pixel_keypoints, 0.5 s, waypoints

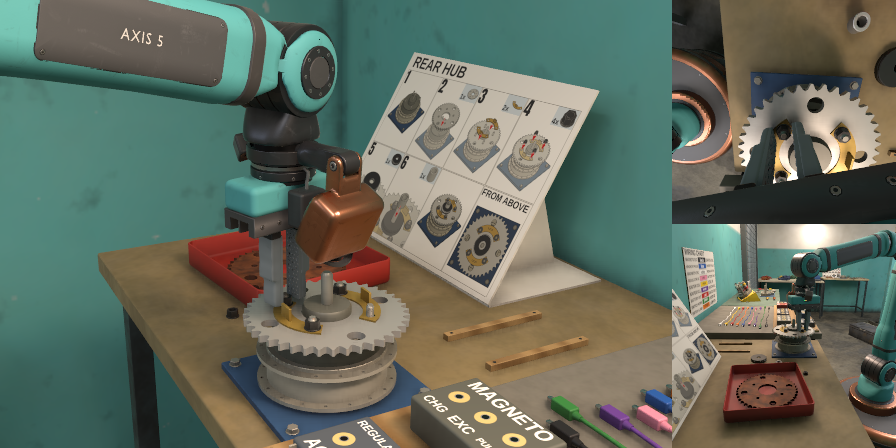R -52 66 848, -1 95 32, 72 -22 66, 19. Base. Camera 438, 0 -95 -32

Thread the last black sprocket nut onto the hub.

R441392506430569505456554508 B500500500
